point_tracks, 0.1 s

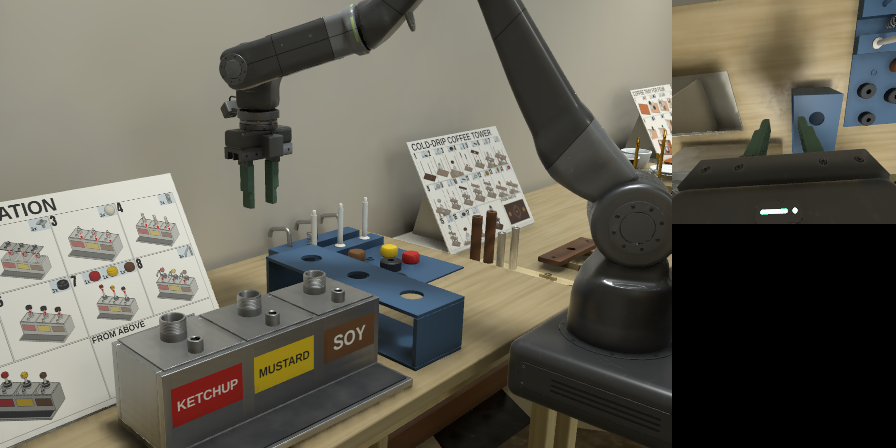R -130 -44 1230, -1 96 27, 69 -19 70, 39. Base. Camera 503, 1 -96 -28
0: (257.7, 127.6, 1.197)
1: (245.7, 200.4, 1.209)
2: (272.0, 194.7, 1.250)
base: (0.000, 0.000, 0.000)

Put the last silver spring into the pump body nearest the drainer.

0: (264.9, 126.0, 1.251)
1: (253.4, 195.7, 1.264)
2: (278.3, 190.3, 1.305)
